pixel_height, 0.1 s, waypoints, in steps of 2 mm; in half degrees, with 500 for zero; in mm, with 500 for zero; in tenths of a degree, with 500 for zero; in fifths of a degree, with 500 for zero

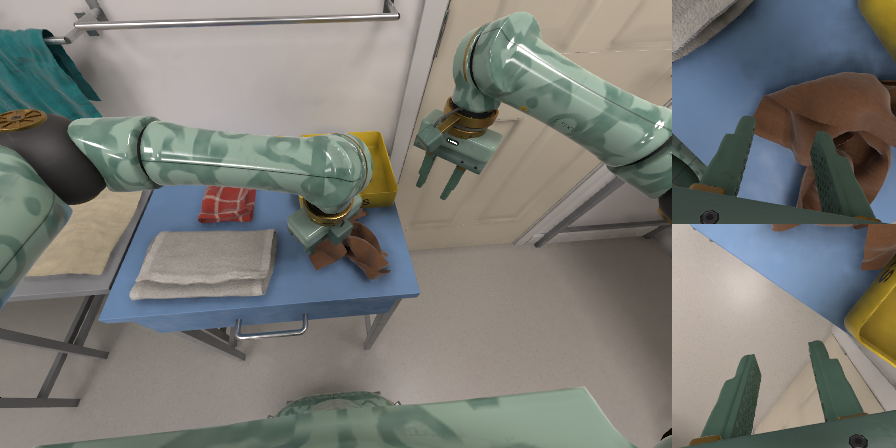R 181 347 328, -5 100 -5, -79 -1 62, 38. L -28 411 250, -12 98 14, 74 -1 67, 43. Base. Head -5 55. Camera 1282, 0 82 57, 100 0 0

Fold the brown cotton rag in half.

R432181467503488498500 L321243428499492499500 B500500500
